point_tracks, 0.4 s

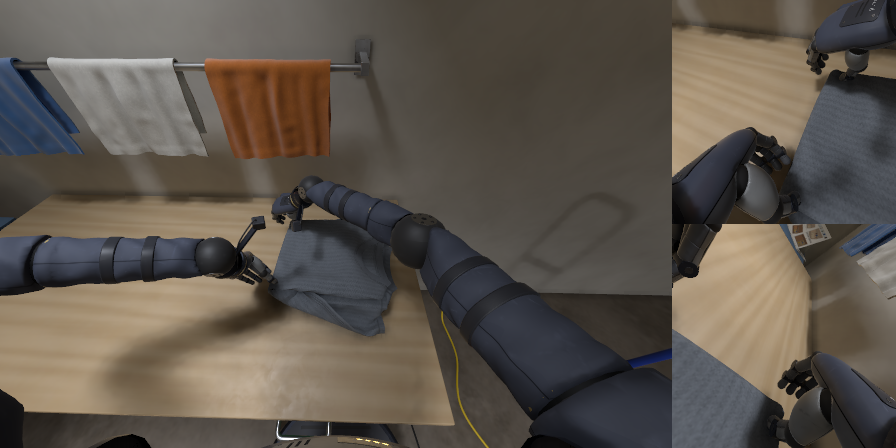R -160 -9 768, 4 44 90, -98 -17 12, 37, tips 15 21 124, 21 72 125, 4 72 125, -12 73 121, -27 75 109. L -184 144 620, 50 61 61, 62 24 -75, 36, tips 15 -21 124, 22 -72 125, 4 -72 125, -12 -73 121, -28 -75 109. Base. Head 0 46. Camera 1424, 0 -70 -72
0: (279.2, 202.0, 0.661)
1: (296.1, 221.9, 0.764)
2: (280.4, 219.0, 0.772)
3: (0.015, 0.021, 0.124)
4: (0.021, 0.072, 0.125)
5: (0.004, 0.072, 0.125)
6: (-0.012, 0.073, 0.121)
7: (-0.027, 0.075, 0.109)
10: (235.0, 251.9, 0.547)
11: (272.6, 279.5, 0.599)
12: (264.7, 271.0, 0.641)
13: (0.015, -0.021, 0.124)
14: (0.022, -0.072, 0.125)
15: (0.004, -0.072, 0.125)
16: (-0.012, -0.073, 0.121)
17: (-0.028, -0.075, 0.109)
base: (0.000, 0.000, 0.000)
head: (0.001, 0.801)

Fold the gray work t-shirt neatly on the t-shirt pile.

0: (279.6, 200.2, 0.656)
1: (295.4, 220.6, 0.761)
2: (279.6, 217.6, 0.766)
5: (0.004, 0.073, 0.125)
6: (-0.012, 0.072, 0.121)
10: (233.3, 250.3, 0.542)
11: (271.3, 278.2, 0.595)
12: (263.3, 269.7, 0.637)
15: (0.005, -0.072, 0.125)
